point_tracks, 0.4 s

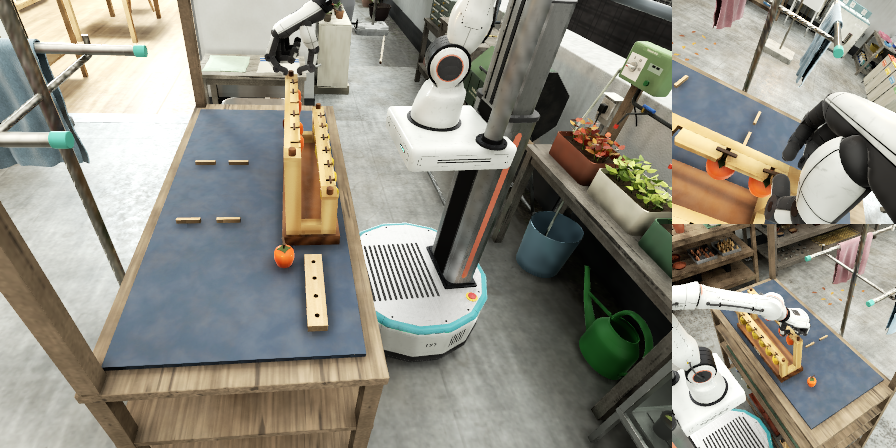R -123 -425 1133, -3 85 53, -100 -2 -3, 9, tips 24 45 154, 25 89 157, 9 61 105, -14 57 93, -30 56 83. Base. Camera 1484, 6 -76 -64
0: (290.8, 28.0, 1.069)
1: (297.0, 74.7, 1.133)
2: (286.8, 74.4, 1.132)
3: (0.024, 0.045, 0.154)
4: (0.025, 0.089, 0.157)
5: (0.009, 0.061, 0.105)
6: (-0.014, 0.057, 0.093)
7: (-0.030, 0.056, 0.083)
base: (0.000, 0.000, 0.000)

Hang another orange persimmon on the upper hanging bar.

0: (288.3, 23.5, 1.092)
1: (295.1, 69.1, 1.161)
2: (285.1, 69.3, 1.155)
3: (0.024, 0.044, 0.154)
4: (0.024, 0.088, 0.157)
6: (-0.014, 0.057, 0.094)
7: (-0.030, 0.056, 0.084)
